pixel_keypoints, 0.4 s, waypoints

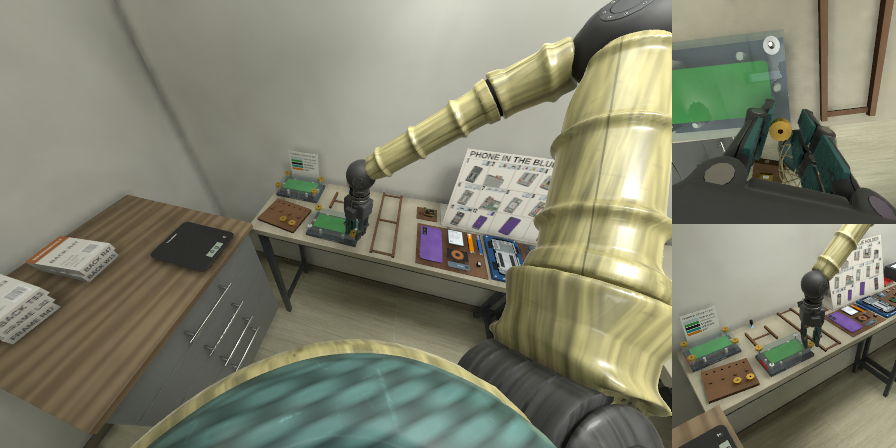R 71 22 800, 0 69 72, 76 47 -45, 32. Base. Head -19 46. Camera 664, 0 -69 -72

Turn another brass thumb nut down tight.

R515474489509508487518516493 B500500500 E501500
